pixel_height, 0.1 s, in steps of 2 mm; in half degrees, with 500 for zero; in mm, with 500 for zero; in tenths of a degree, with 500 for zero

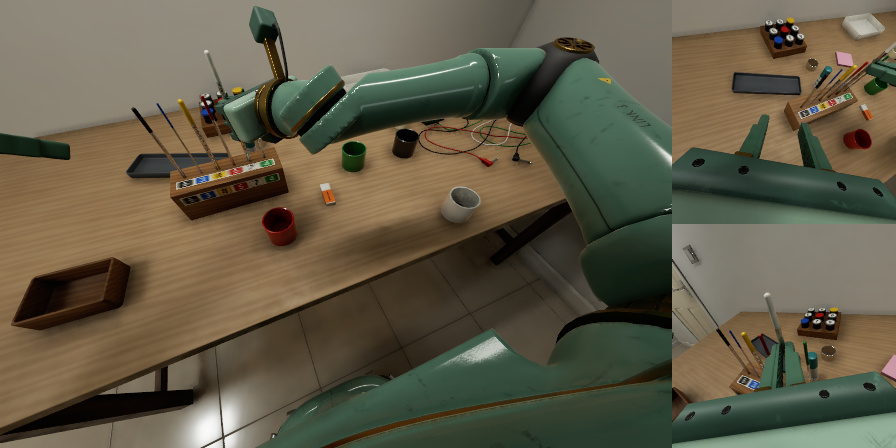R -174 191 374, -76 26 60, 62 -1 78, 6. L -376 176 241, 14 71 68, 98 0 -20, 42. Base. Camera 1189, 0 82 57, 100 0 0

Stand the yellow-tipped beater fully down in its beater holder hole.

R232110494500500500495 B500500500
